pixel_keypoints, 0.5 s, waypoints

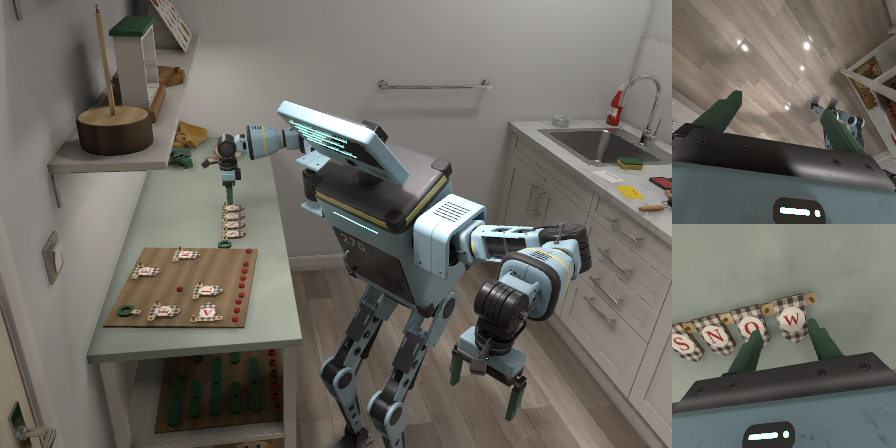R -403 -101 2131, -3 88 48, -17 -48 86, 63. L 274 321 1051, -4 88 47, -71 -35 61, 110. Base. Camera 977, 4 -88 -47

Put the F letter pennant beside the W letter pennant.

R375445414377499415379482418 L654678500 B500500500
